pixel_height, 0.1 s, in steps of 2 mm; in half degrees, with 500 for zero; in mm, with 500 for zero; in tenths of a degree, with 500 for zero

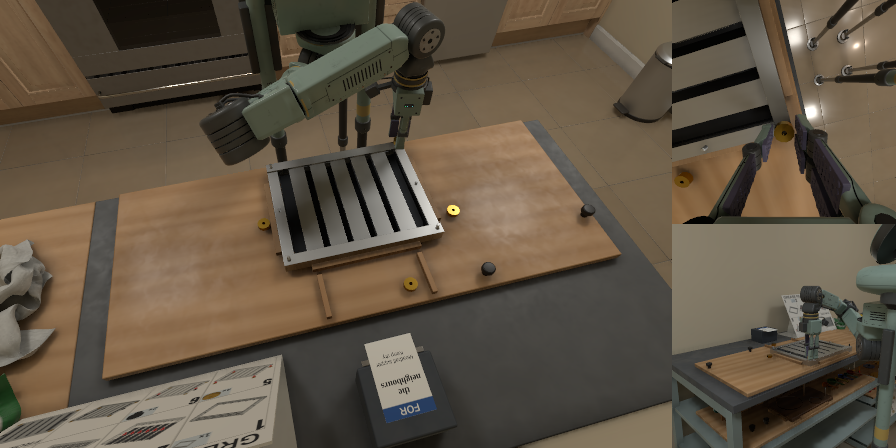R 138 607 637, 0 100 1, 4 -1 100, 27. Base. Camera 1556, -1 84 55, 100 1 0

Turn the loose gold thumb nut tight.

R399135475499544500492 B500500500
